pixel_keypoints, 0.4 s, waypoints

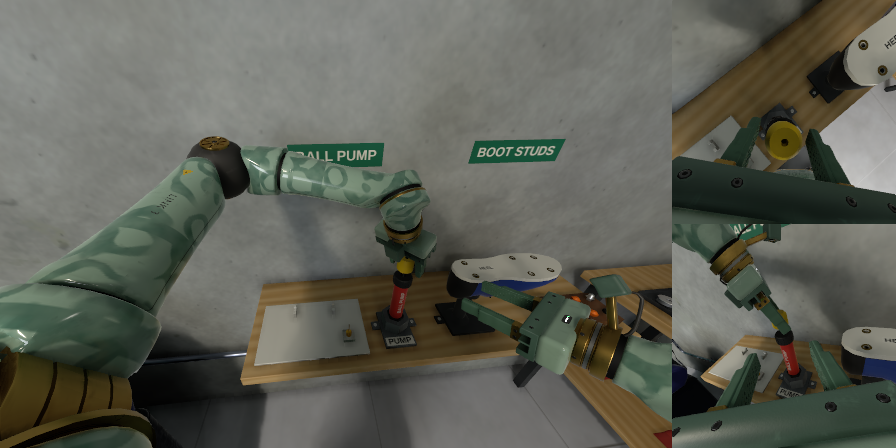R 254 129 395, -56 -21 80, 82 -30 50, 60. L 161 92 515, 27 66 70, 70 37 -61, 56. Head 35 31. Camera 563, 0 -86 -51

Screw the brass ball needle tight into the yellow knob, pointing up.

R738670500 L566484452585552460554530461
